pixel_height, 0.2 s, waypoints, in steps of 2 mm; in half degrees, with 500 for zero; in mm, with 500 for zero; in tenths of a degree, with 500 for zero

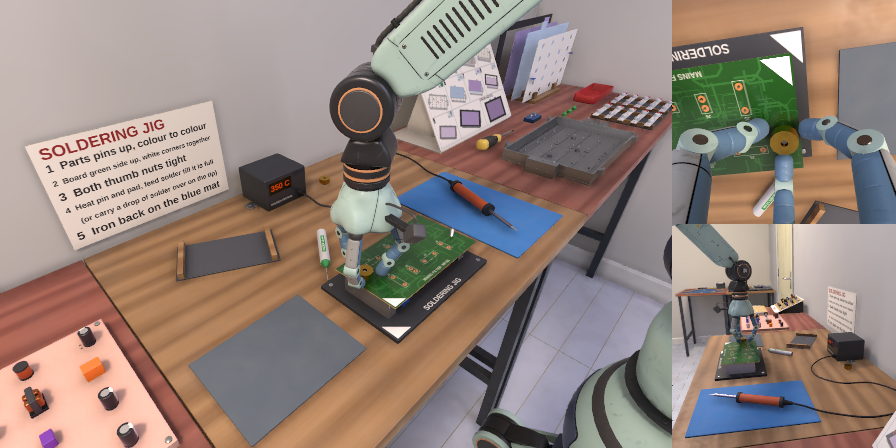R 37 384 452, 1 100 1, -99 1 -11, 32, tips 0 -24 146, 21 12 146, -21 12 147. Base. Camera 1269, -1 56 83, 100 2 0

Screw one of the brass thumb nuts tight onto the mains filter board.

R364268442500447499501t500500500i499499500m500500500 B500500500
